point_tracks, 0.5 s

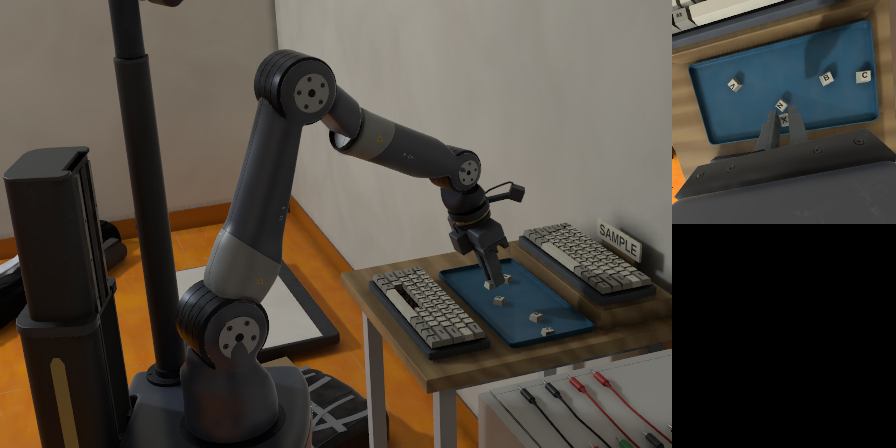R 274 90 1765, 36 81 46, 38 32 -87, 15. Camera 816, -6 -93 -37
0: (472.0, 218.7, 1.709)
1: (487.8, 271.1, 1.780)
2: (498.2, 278.5, 1.750)

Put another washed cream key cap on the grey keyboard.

0: (392.7, 214.4, 1.751)
1: (413.3, 266.6, 1.817)
2: (420.2, 273.4, 1.788)
